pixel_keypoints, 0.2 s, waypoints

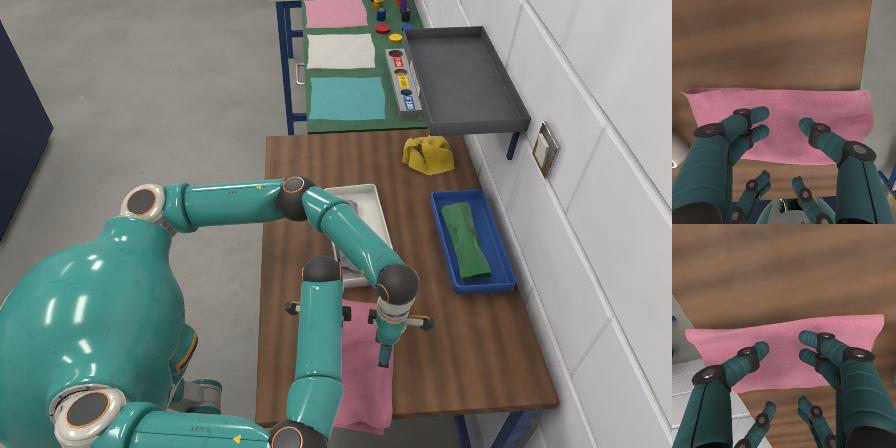R -9 248 1105, 6 67 74, 13 -74 66, 32, tips 0 -25 146, 12 24 147, -12 24 147. L 99 257 1094, -4 65 76, -15 75 -65, 32, tips 0 25 145, 12 -24 147, -12 -24 147. Base. Camera 1045, -1 -68 -74

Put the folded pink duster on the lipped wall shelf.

R492638513494701511497664514t500499500i500501500m500500500 L553646514546709511547671515t500500500i500500500m500499500 B500500500
